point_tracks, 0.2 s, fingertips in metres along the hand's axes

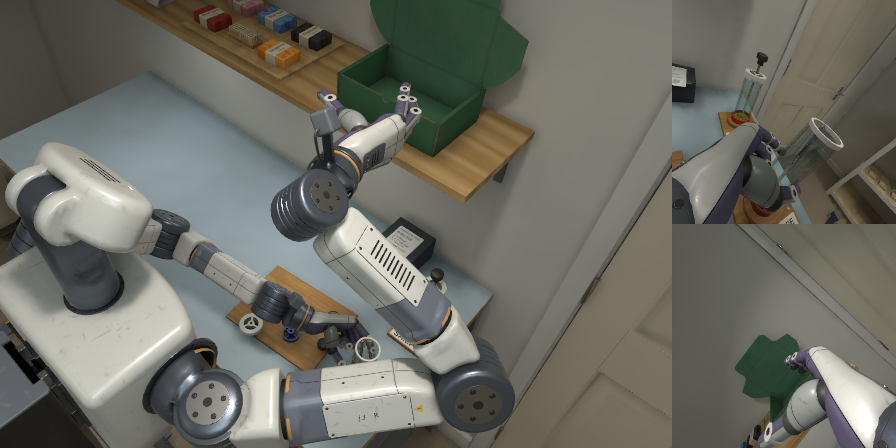R 42 -181 769, -16 -73 66, 99 -8 15, 96, tips 15 -12 123, 21 106 124, 4 106 125, -13 107 122, -28 104 102. L 49 289 1142, 47 87 -16, -84 38 -39, 28, tips 15 -17 124, 15 -76 126, 7 -45 63, -10 -43 56, -22 -42 51. Camera 1160, 3 -67 -74
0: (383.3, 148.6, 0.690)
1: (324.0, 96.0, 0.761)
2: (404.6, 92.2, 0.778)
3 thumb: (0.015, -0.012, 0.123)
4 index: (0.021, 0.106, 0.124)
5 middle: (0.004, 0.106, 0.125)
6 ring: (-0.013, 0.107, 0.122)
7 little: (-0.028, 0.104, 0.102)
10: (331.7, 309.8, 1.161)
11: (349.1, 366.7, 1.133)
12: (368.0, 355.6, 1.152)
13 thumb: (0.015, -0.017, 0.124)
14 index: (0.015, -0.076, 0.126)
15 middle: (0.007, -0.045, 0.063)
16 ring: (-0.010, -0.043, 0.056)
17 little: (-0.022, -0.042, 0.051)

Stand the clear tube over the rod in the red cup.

0: (383.1, 148.4, 0.690)
1: (323.8, 95.8, 0.761)
2: (404.4, 92.0, 0.778)
10: (331.6, 313.1, 1.169)
11: (351.7, 367.9, 1.146)
12: (364.5, 360.3, 1.158)
13 thumb: (0.016, -0.029, 0.122)
14 index: (0.016, -0.064, 0.124)
15 middle: (0.007, -0.044, 0.062)
17 little: (-0.021, -0.042, 0.051)
